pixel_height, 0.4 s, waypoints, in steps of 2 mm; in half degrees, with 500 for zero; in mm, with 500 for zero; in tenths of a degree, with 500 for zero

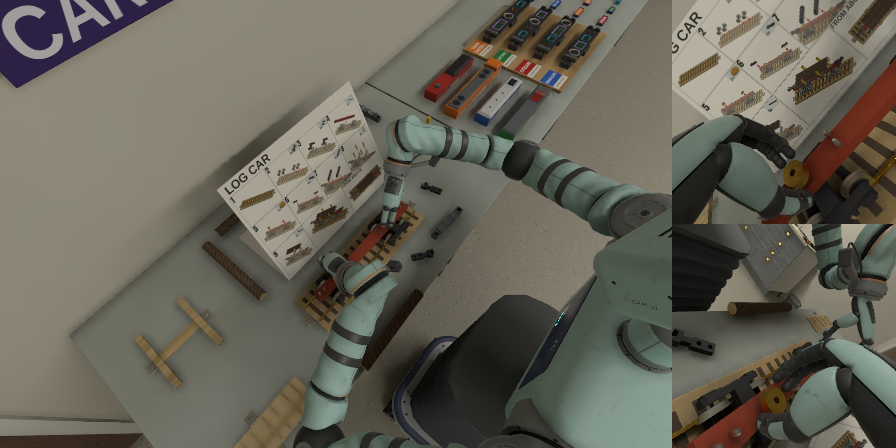R 102 773 458, -3 100 -7, -36 -7 -93, 33, tips 13 17 104, 20 62 106, 6 62 105. L -32 773 306, -5 100 5, 70 7 -71, 34, tips 13 -16 105, 20 -62 106, 5 -62 105. Base. Camera 1711, -4 87 49, 100 4 0

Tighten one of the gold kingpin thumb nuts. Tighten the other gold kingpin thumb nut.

R388214469500448500491t500505500i500494500m500495500 L335273469501460499489t500493500i500506500m500505500 B500500500
